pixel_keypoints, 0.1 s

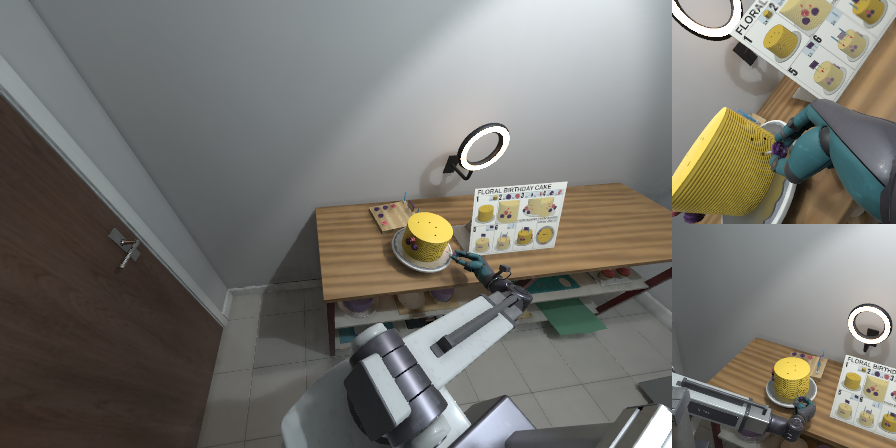R 474 124 881, -77 -29 56, 63 -35 69, 20, tips 15 29 122, 24 63 123, 6 65 123, -8 29 64, -17 31 57. Base. Camera 1655, 0 -71 -71

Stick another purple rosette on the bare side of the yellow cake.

R655564499618548505620544493t501506498i499497500m500496499r499500498l500500502 B500500500
